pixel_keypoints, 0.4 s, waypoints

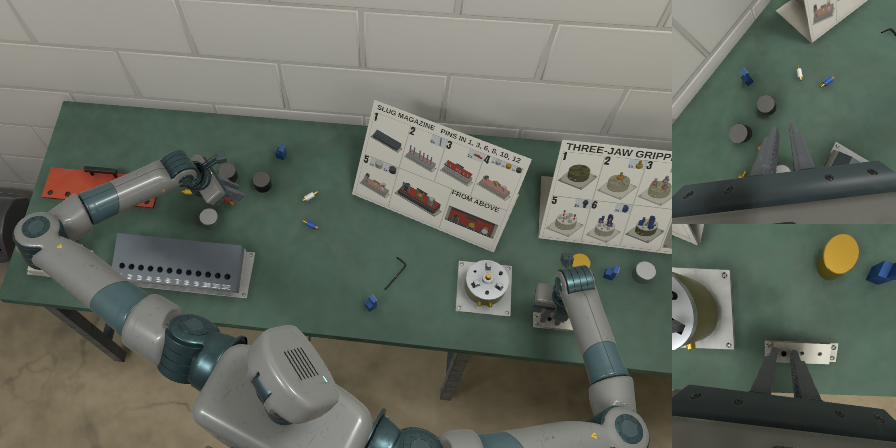R 542 238 1858, 5 42 91, 97 19 -14, 24. L -264 -85 1953, 40 17 90, 53 76 -38, 19. Base. Camera 1846, -5 -42 -91

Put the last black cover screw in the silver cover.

R723616502707637501716640502 L375436500 B500500500
